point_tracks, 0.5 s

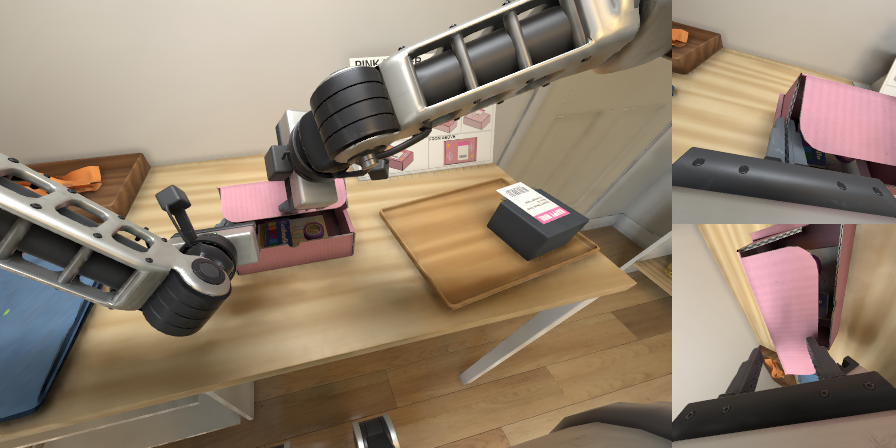R -82 -62 397, -47 13 87, 17 98 -5, 61. L -187 1 447, -20 -33 92, 98 -16 15, 2. Base. Head -13 46. Camera 1230, 0 -70 -72
0: (312.2, 155.4, 0.292)
1: (277.9, 158.2, 0.399)
2: (286.3, 208.8, 0.395)
10: (211.0, 254.1, 0.336)
11: (234.8, 222.8, 0.449)
12: (221.9, 224.7, 0.445)
base: (0.000, 0.000, 0.000)
head: (-0.219, 0.798)

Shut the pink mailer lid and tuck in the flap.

0: (310.9, 139.1, 0.283)
1: (277.3, 152.6, 0.392)
2: (285.5, 203.3, 0.382)
10: (208.6, 260.4, 0.328)
11: (241.8, 225.3, 0.442)
12: (211.7, 229.9, 0.435)
